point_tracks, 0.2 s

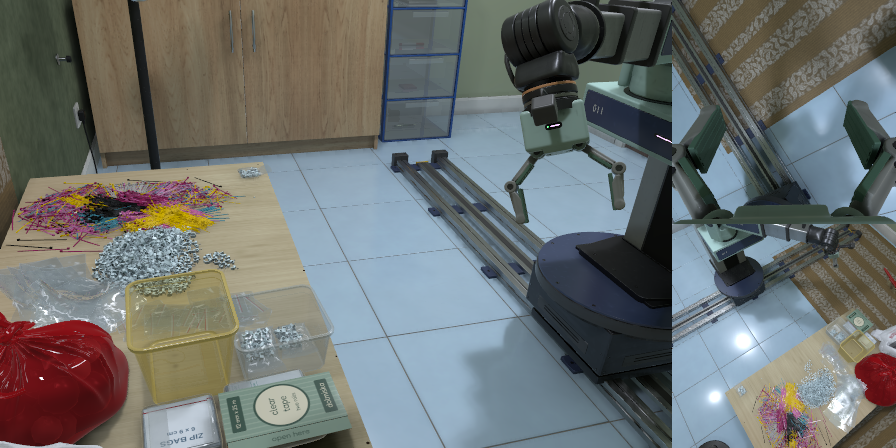R 283 -8 684, 15 99 -4, -90 15 42, 96. Camera 598, 2 -88 -47
0: (552.6, 119.3, 0.689)
1: (621.6, 208.7, 0.660)
2: (519.3, 223.5, 0.708)

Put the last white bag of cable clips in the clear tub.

0: (528.5, 115.5, 0.733)
1: (586.7, 202.0, 0.697)
2: (491.0, 211.7, 0.745)
